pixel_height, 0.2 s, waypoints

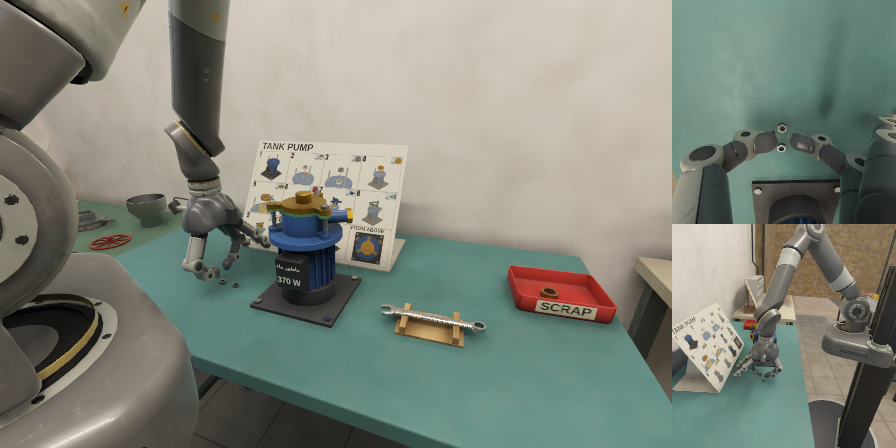R -252 341 616, 1 100 3, 41 -4 91, 15, tips 0 -20 158, 30 121 160, 0 18 160, -30 125 156. Camera 371, -1 36 93, 100 2 0

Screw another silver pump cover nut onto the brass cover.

R221272024500505500499t500500500i500504496m500500499
